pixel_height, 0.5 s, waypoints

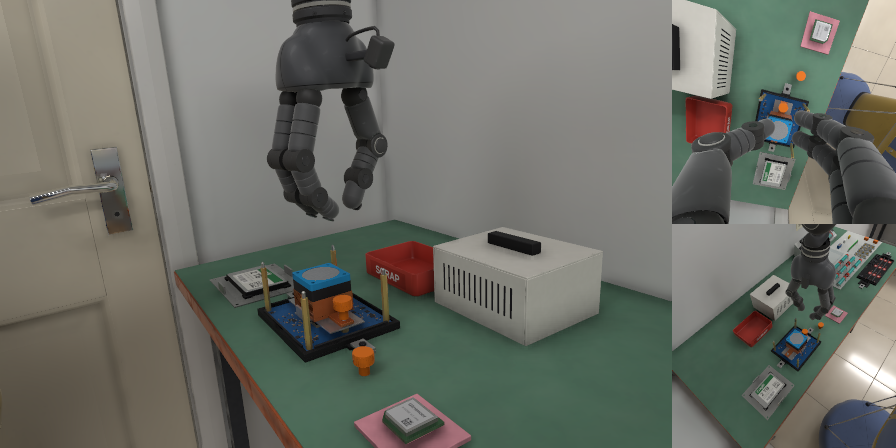R -8 101 512, -1 100 0, -77 -1 -64, 24, tips 0 -24 176, 15 23 178, -15 22 178. Camera 277, -2 25 97, 100 8 0

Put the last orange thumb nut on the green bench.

R342291057501498499501t500500500i500500500m500500500
